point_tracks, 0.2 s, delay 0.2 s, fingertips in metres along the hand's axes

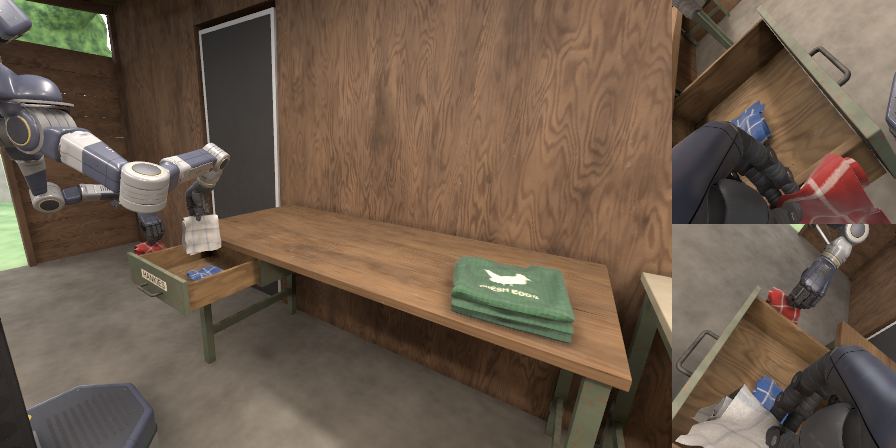R -475 -24 1082, -3 96 27, -77 -19 60, 0, tips 16 41 123, 21 57 125, 4 56 125, -12 53 122, -27 54 109. L -823 75 1397, -2 97 26, -78 -18 60, 0, tips 16 -41 123, 21 -57 125, 4 -57 125, -13 -53 121, -28 -54 109. Base. Camera 1243, 2 -96 -26
0: (193.0, 181.1, 1.050)
1: (197.8, 216.6, 1.076)
2: (194.8, 215.6, 1.088)
3 thumb: (0.016, 0.041, 0.123)
4 index: (0.021, 0.057, 0.125)
5 middle: (0.004, 0.056, 0.125)
6 ring: (-0.012, 0.053, 0.122)
7 little: (-0.027, 0.054, 0.109)
10: (145.2, 213.6, 1.366)
11: (147.8, 239.5, 1.403)
12: (149.7, 240.5, 1.391)
13 thumb: (0.016, -0.041, 0.123)
14 index: (0.021, -0.057, 0.125)
15 middle: (0.004, -0.057, 0.125)
16 ring: (-0.013, -0.053, 0.121)
17 little: (-0.028, -0.054, 0.109)
base: (0.000, 0.000, 0.000)

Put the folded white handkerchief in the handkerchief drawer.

3 thumb: (0.016, 0.048, 0.120)
4 index: (0.021, 0.051, 0.123)
5 middle: (0.004, 0.054, 0.124)
6 ring: (-0.012, 0.052, 0.122)
7 little: (-0.027, 0.055, 0.109)
10: (147.8, 216.2, 1.353)
11: (150.4, 242.3, 1.391)
12: (152.4, 243.3, 1.379)
13 thumb: (0.017, -0.049, 0.121)
14 index: (0.021, -0.051, 0.123)
15 middle: (0.004, -0.054, 0.124)
16 ring: (-0.013, -0.052, 0.121)
17 little: (-0.028, -0.055, 0.109)
